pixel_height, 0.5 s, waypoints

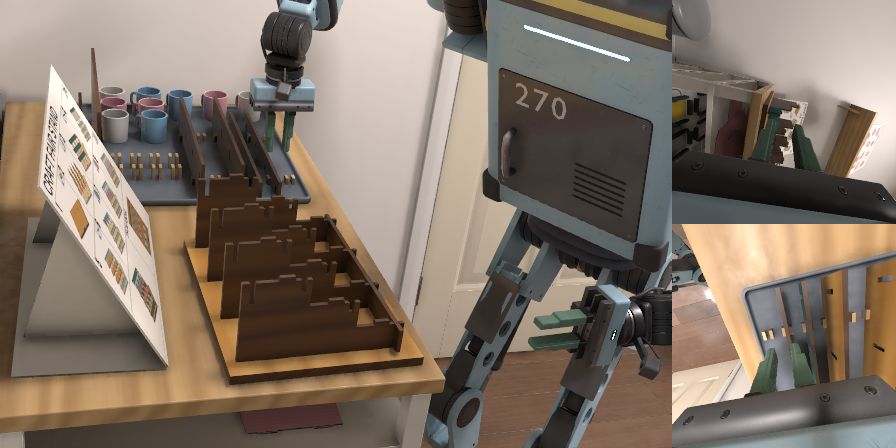R -32 644 1536, 1 100 0, -96 0 -27, 20. L 370 673 1033, -93 -1 -36, 1 -100 0, 24. Base. Camera 724, 5 46 89, 99 -12 0

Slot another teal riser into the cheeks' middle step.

R262132066501501501500 L541332051
